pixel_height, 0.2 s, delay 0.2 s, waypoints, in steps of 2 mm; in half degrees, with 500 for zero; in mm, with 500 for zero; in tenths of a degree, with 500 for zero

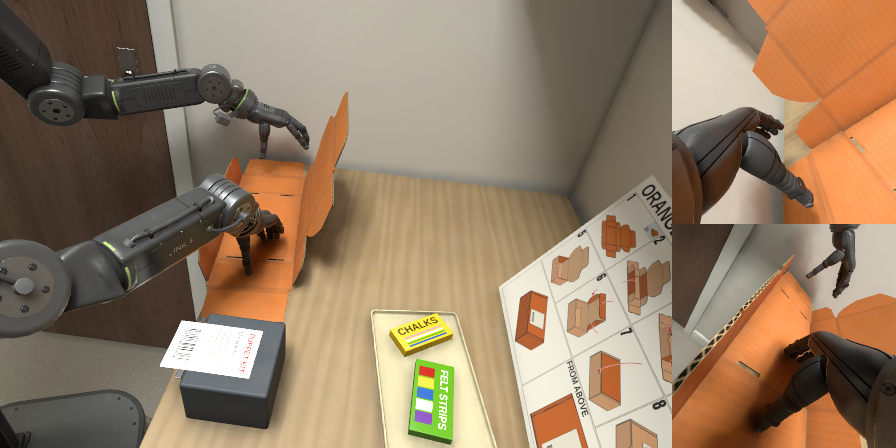R -103 580 668, 15 99 0, 17 -2 98, 81, tips 13 -12 103, 18 89 104, 4 91 105, -11 90 102, -23 87 86. L -78 516 946, 28 96 2, -96 28 -10, 81, tips 12 10 103, 18 -89 104, 4 -90 106, -11 -90 102, -24 -88 86. Base. Camera 1442, 4 60 80, 100 -7 0

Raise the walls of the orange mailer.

R255255427498499501493t507505501i501499501m501486502l500501499 L297159448501486501500t500500500i500501500m500501500l500500500 B500500500
